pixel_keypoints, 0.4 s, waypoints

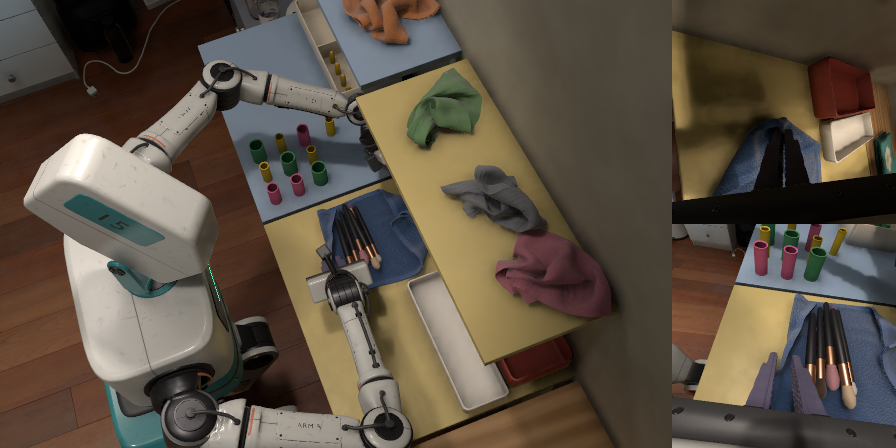R -8 91 1651, -11 -19 98, 95 -32 4, 22. L 182 -43 1668, 50 80 33, 20 26 -94, 4. Base. Camera 1515, -9 -47 -88

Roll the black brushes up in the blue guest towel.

R503578501490562501504555501 L553406500579472502576470498 B500500500
